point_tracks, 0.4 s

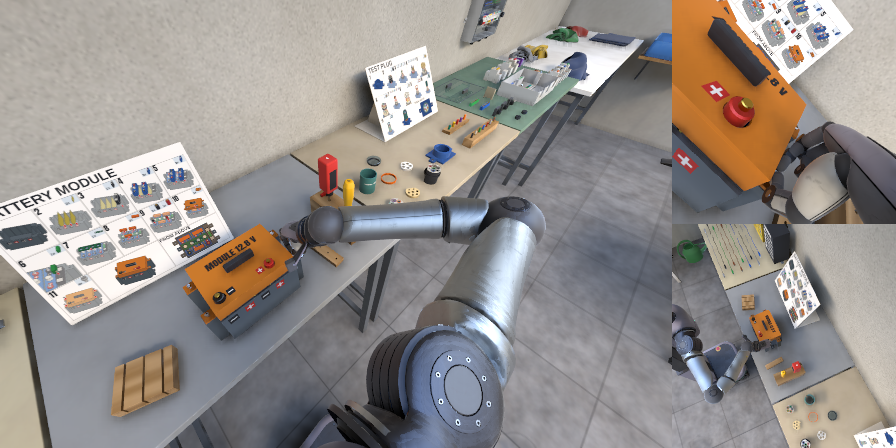R -106 68 652, -8 66 75, -68 -58 44, 0, tips 15 29 91, 16 45 93, 5 37 56, -8 35 50. Base. Head -48 49. Camera 644, 0 -66 -75
0: (289.6, 217.8, 0.563)
1: (294.4, 253.2, 0.648)
2: (289.4, 248.1, 0.657)
3: (0.015, 0.029, 0.091)
4: (0.016, 0.045, 0.093)
5: (0.005, 0.037, 0.056)
6: (-0.008, 0.035, 0.050)
base: (0.000, 0.000, 0.000)
head: (-0.844, 0.847)

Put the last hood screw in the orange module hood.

0: (290.0, 218.4, 0.564)
1: (294.7, 253.7, 0.649)
2: (289.7, 248.6, 0.658)
3: (0.015, 0.032, 0.089)
4: (0.017, 0.041, 0.090)
5: (0.005, 0.037, 0.057)
head: (-0.842, 0.845)
